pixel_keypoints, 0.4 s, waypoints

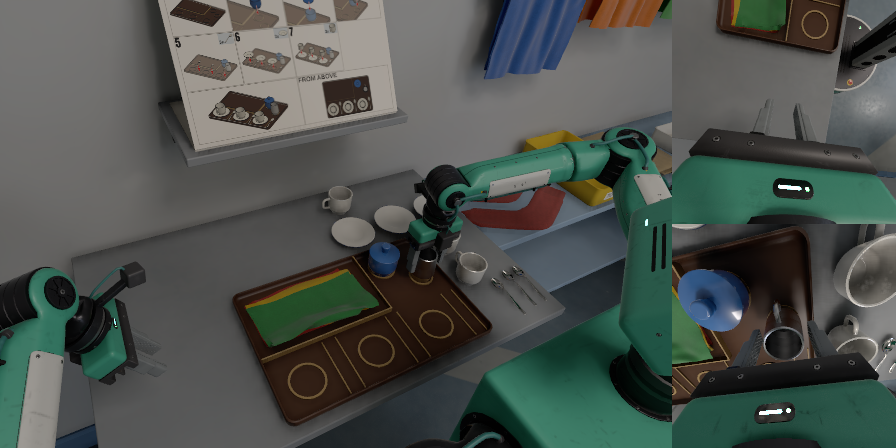R 203 85 1026, -8 75 65, 88 -25 40, 67. L -275 202 681, 36 53 77, 47 61 -64, 30. Base. Camera 774, 8 -75 -65

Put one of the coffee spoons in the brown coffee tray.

R603474473575544474606529475 L257657500 B500500500
